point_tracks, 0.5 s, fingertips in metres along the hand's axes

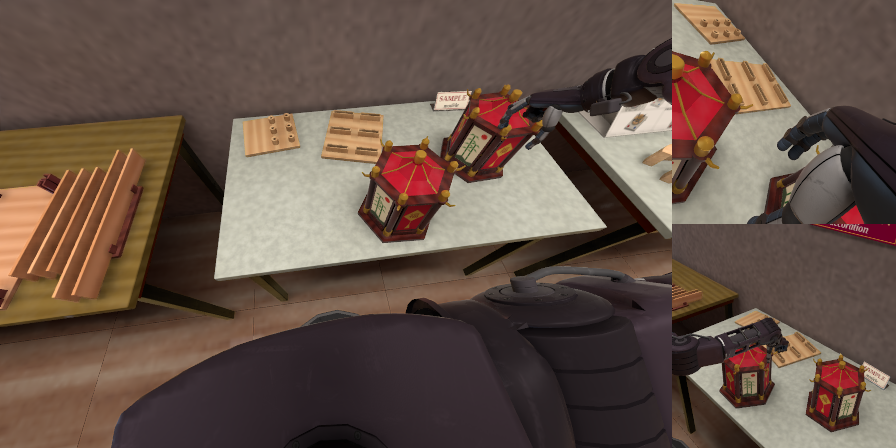R 400 -199 493, -7 49 87, -44 -80 41, 60, tips 13 3 104, 20 76 105, 5 76 105, -8 34 55, -18 33 50. Base. Camera 675, 0 -47 -88
0: (570.1, 74.4, 0.389)
1: (531.1, 144.4, 0.477)
2: (502.7, 121.5, 0.510)
3 thumb: (0.013, 0.003, 0.104)
4 index: (0.020, 0.076, 0.105)
5 middle: (0.005, 0.076, 0.105)
6 ring: (-0.008, 0.034, 0.055)
7 little: (-0.018, 0.033, 0.050)
base: (0.000, 0.000, 0.000)

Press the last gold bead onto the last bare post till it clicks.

0: (575.0, 77.1, 0.390)
1: (539.6, 145.8, 0.477)
2: (510.1, 123.5, 0.512)
5 middle: (0.005, 0.077, 0.105)
